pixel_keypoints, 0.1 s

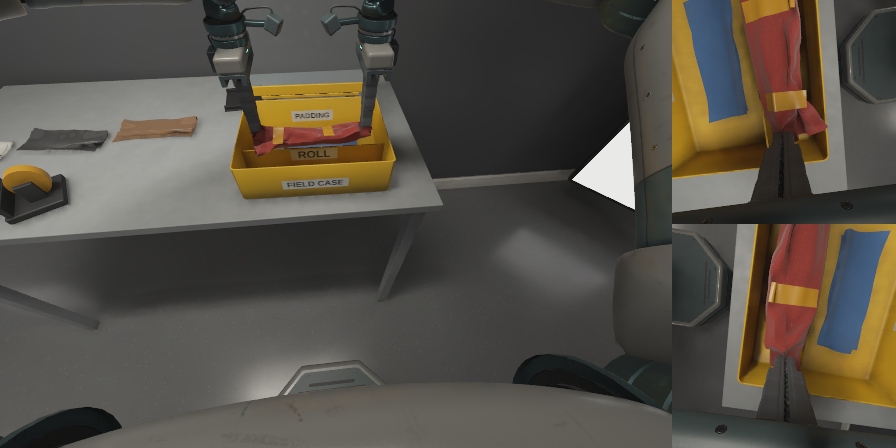R 71 -246 613, 0 58 82, -10 -81 58, 2. L -188 -229 601, 0 58 81, 10 81 -58, 2. Base. Head -6 54. Camera 1385, 0 -58 -82

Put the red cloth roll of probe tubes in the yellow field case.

R534279540529358537528353530 L407286541421365539422360532 B500500500
